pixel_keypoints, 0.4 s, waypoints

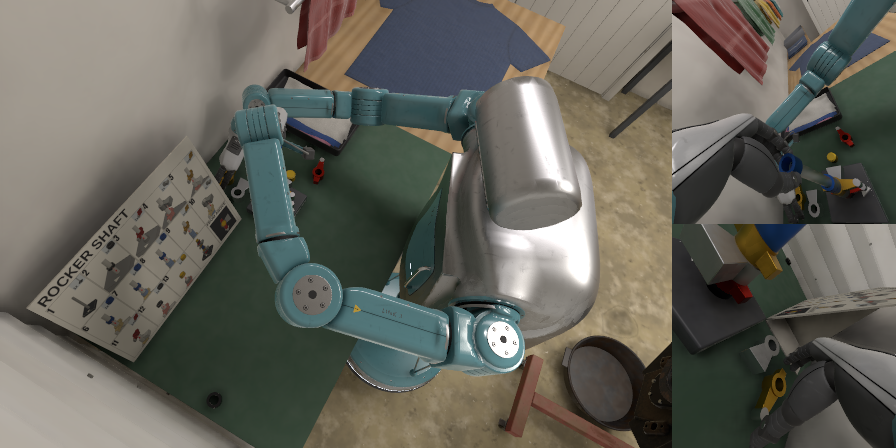R -291 -144 1126, -36 30 88, -38 82 -44, 96, tips 15 -11 124, 21 105 124, 4 104 126. L -132 -167 887, -15 41 90, -6 90 -43, 22, tips 15 -28 124, 22 -66 125, 4 -64 125. Base. Camera 1012, 11 -43 -90

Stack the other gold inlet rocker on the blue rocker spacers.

R400395512404402511383449511t500500500i500500500m500500500 L439332507437394510440379503t501485496i499510497m500506498 B500500500
